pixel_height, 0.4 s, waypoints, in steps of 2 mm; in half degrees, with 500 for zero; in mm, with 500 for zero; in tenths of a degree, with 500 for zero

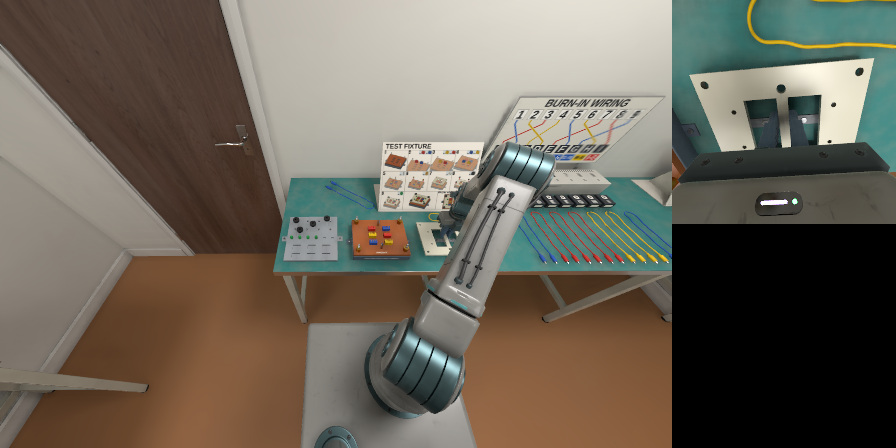R 451 745 551, 0 100 0, 100 0 1, 14. Base. Camera 1572, 0 78 63, 100 0 0

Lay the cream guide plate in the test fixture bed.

R445231421501501500486 B500500500
